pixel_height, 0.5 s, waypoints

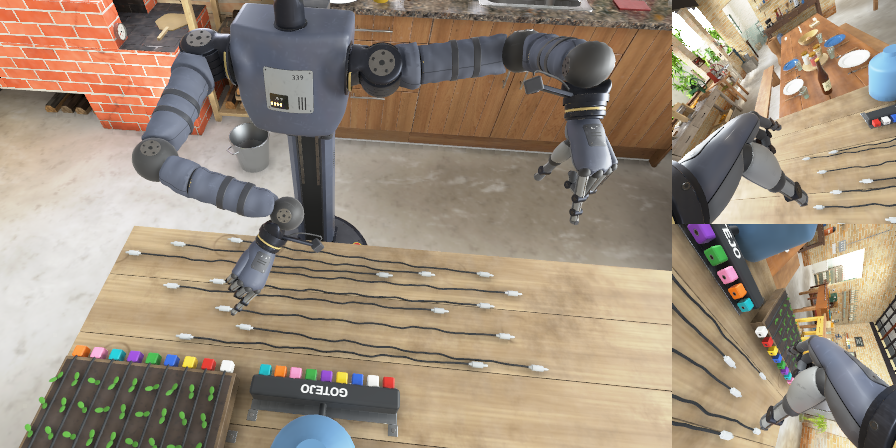R -217 828 447, -58 81 7, -13 -2 -99, 72, tips 15 -12 123, 15 106 124, 6 43 74, -10 40 66, -21 39 60. L 404 535 479, -9 99 -12, -18 10 98, 72, tips 15 12 123, 15 -106 124, 6 -43 74, -10 -40 66, -22 -39 60. Base. Camera 990, 0 79 61, 100 -1 0

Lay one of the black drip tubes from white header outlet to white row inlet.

R241288163500500500499t500500500i500500500m500500500r500500500l500499500 L568274297505495475499t500500500i500500500m500500500r500500500l500500501 B500500500
